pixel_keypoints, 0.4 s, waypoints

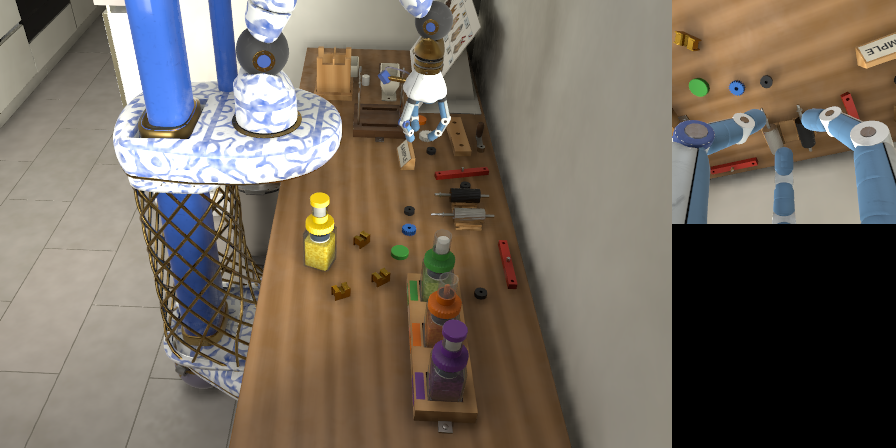R 184 -204 1421, -3 78 63, 75 -40 53, 37, tips 0 -27 147, 23 13 146, -23 13 147. Base. Camera 943, 1 -77 -63

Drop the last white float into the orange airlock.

R579246585563320585583314576t500500500i501500500m500499500 B500500500
